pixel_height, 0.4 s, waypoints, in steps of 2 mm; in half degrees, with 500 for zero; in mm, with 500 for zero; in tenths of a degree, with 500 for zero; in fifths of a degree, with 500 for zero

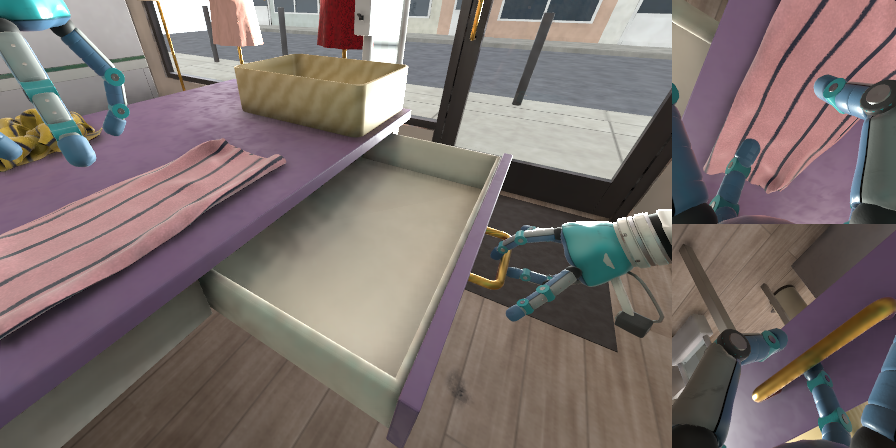R 261 316 300, -61 70 37, -59 -71 37, 19, tips 0 -6 122, 96 0 108, 0 26 127, -98 0 107. L -237 93 247, -1 100 1, -70 0 -71, 58, tips 0 36 123, 96 0 108, 0 -36 123, -96 0 109. Base. Head -15 38. Camera 1025, 0 62 79, 100 0 0

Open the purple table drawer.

R525273353499501499485i500500500m500487495r500500500 L061132466500500500501t500500500i500500500m500499500r501500500
